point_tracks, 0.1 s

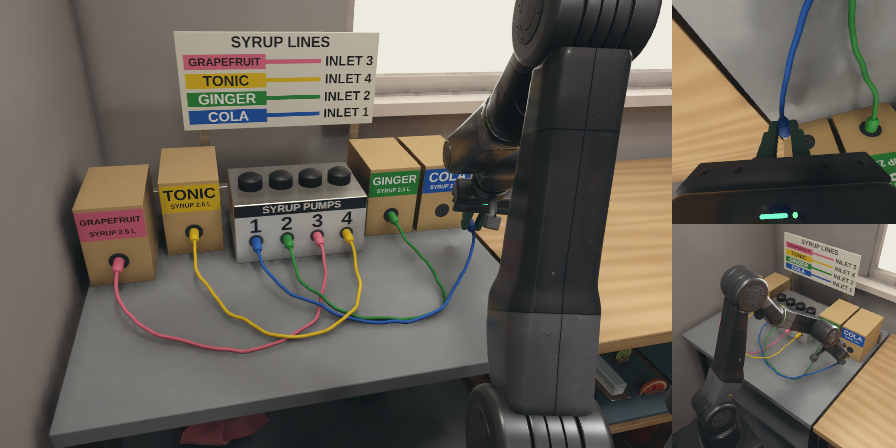R 274 -1 1011, -1 52 86, -100 -7 2, 16. Camera 575, 5 -86 -51
0: (487.1, 188.1, 0.908)
1: (479.9, 223.0, 1.011)
2: (461.7, 221.7, 1.012)

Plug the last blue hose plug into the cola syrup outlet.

0: (480.8, 185.4, 0.931)
1: (465.9, 219.0, 1.035)
2: (456.5, 219.1, 1.032)
